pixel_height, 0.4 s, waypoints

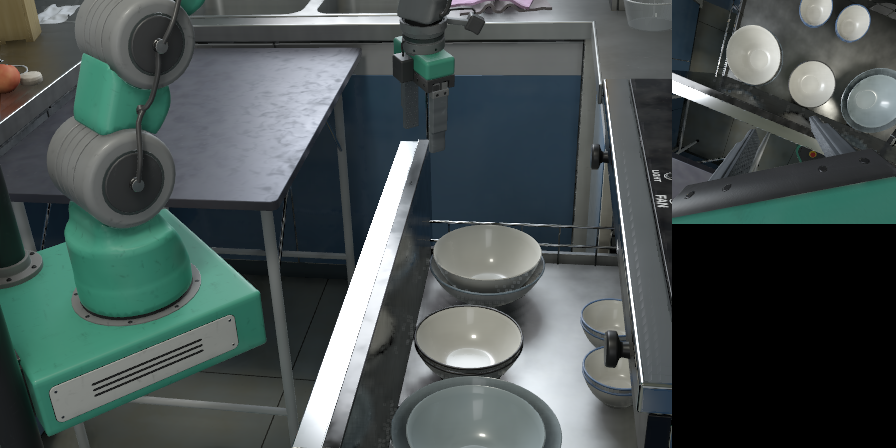R 96 580 1328, -2 100 10, 39 9 -92, 78. Camera 1011, -4 48 87, 100 7 0

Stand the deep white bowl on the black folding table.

R453173346514524503442
